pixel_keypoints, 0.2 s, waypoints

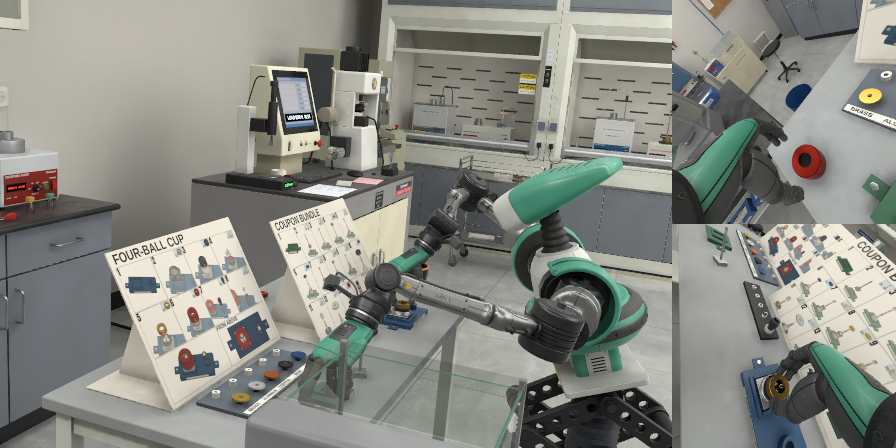R 165 192 1863, -7 98 20, -93 1 -38, 33, tips 15 21 125, 24 68 126, 6 68 125, -10 43 56, -22 42 51. L -15 294 1247, -6 98 19, 69 -10 72, 72, tips 15 -3 125, 24 -90 126, 6 -90 126, -10 -40 66, -22 -39 60. Base. Camera 612, 7 -98 -20

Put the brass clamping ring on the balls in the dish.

R569544500575612501554614499t500500500i500501500m500501500r500499500l500500500 L495658500510748501470772499t500500500i500500500m500500500r500501500l500500499 B500500500
